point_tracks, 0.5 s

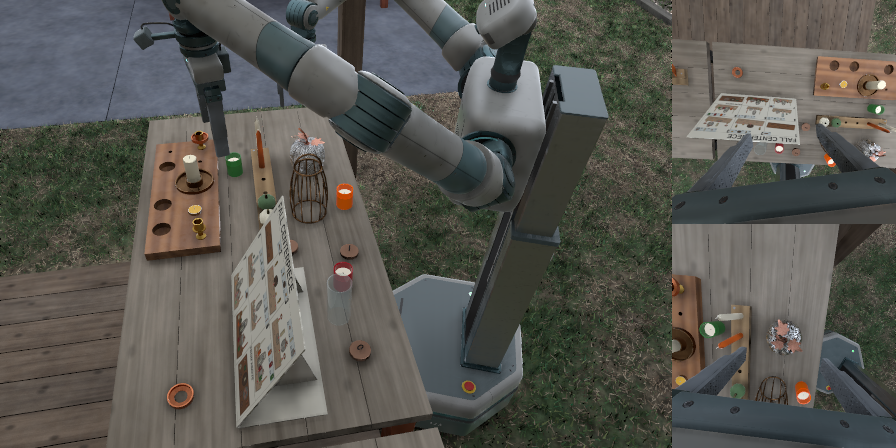R -91 -368 1551, -1 72 69, 99 -7 9, 128. L -230 -175 984, -1 71 70, -38 -66 65, 109. Base. Camera 1065, 2 -72 -70
0: (303.2, 62.3, 1.467)
1: (279.7, 101.1, 1.544)
2: (329.0, 98.7, 1.557)
10: (203.3, 73.3, 0.899)
11: (206.4, 113.4, 1.026)
12: (221.8, 150.2, 0.942)
base: (0.000, 0.000, 0.000)

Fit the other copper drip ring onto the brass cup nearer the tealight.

0: (305.2, 85.6, 1.517)
1: (282.2, 121.9, 1.594)
2: (329.9, 119.5, 1.607)
10: (172.6, 146.4, 0.864)
11: (177.9, 183.8, 0.981)
12: (194.6, 217.6, 0.916)
